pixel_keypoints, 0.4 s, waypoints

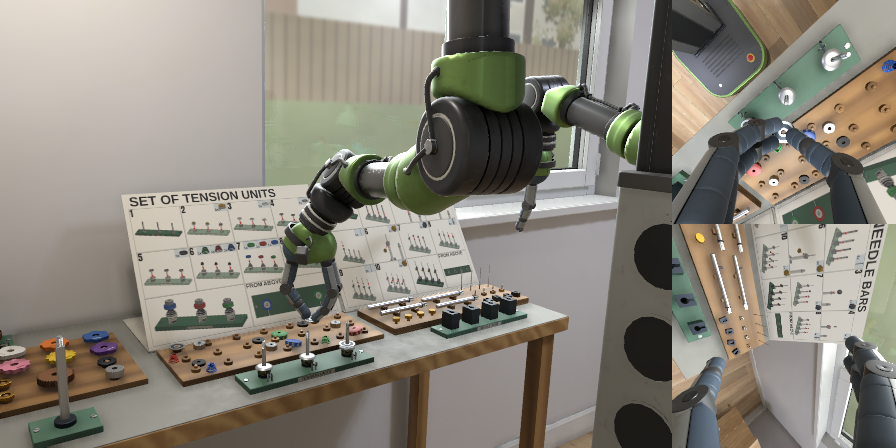R 355 -58 1241, -29 58 76, -39 -80 46, 126, tips 0 -75 146, 12 74 147, -12 74 147. L -41 147 985, 2 98 18, -98 -2 20, 4, tips 0 11 145, 12 -10 147, -12 -12 147. Base. Camera 423, 2 -98 -19

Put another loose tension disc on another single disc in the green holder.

R695402500t500500500i500500500m500500500 L469532470465638470476639471t500494498i500505499m500504498 B500500500
